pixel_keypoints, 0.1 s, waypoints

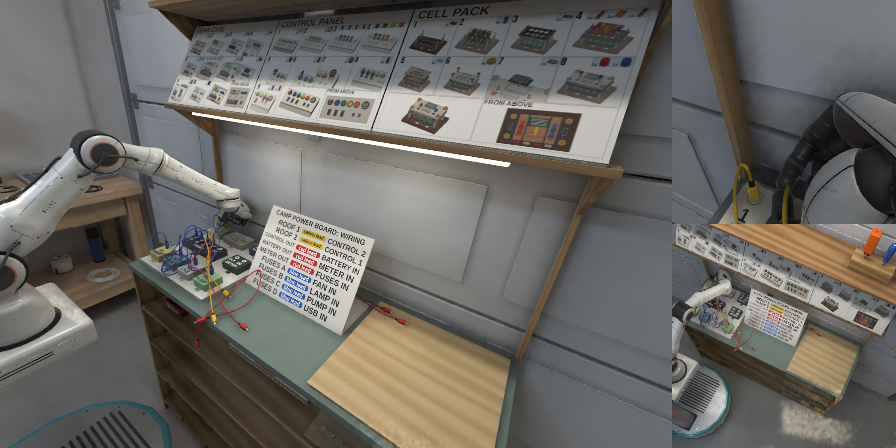R -507 -5 1380, -57 60 56, 44 -35 83, 0, tips 25 52 154, 27 72 156, 9 61 97, -14 57 86, -30 57 78. Base. Camera 662, 6 -91 -40

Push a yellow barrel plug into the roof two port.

R399478507388504506391502506t501510496i502491495m500500495r500501495l500502496 B500501500
